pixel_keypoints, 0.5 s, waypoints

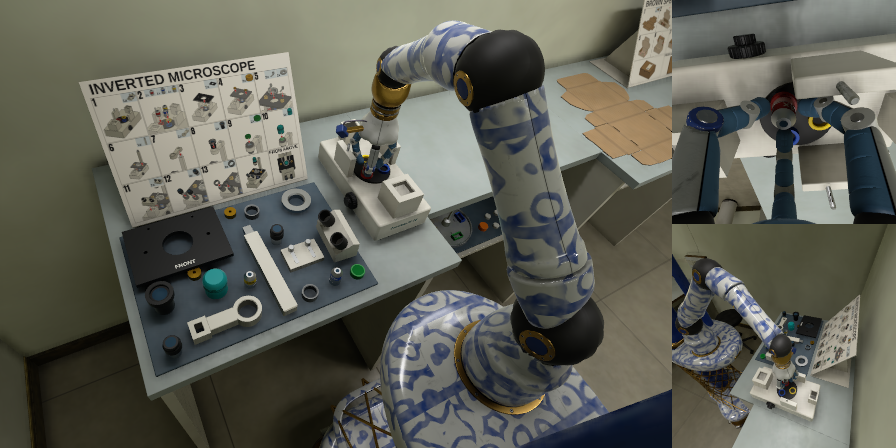R 79 -140 956, -14 61 78, 15 -77 63, 31, tips 0 -24 146, 21 12 147, -20 12 147. Base. Camera 754, 14 -61 -78

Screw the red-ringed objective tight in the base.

R542352504531421507532403501t500508500i493496500m505497500 B500500500
